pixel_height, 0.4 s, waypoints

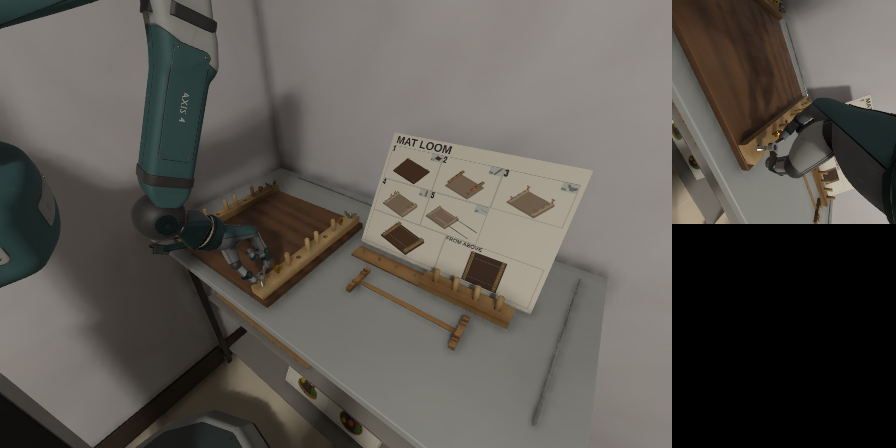R -180 442 478, 35 93 -13, 38 -1 93, 20, tips 15 22 124, 16 70 125, 7 44 67. Base. Camera 526, -2 57 82, 100 4 0

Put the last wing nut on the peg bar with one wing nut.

R258269082500500501485t501504499i500495499m500500500
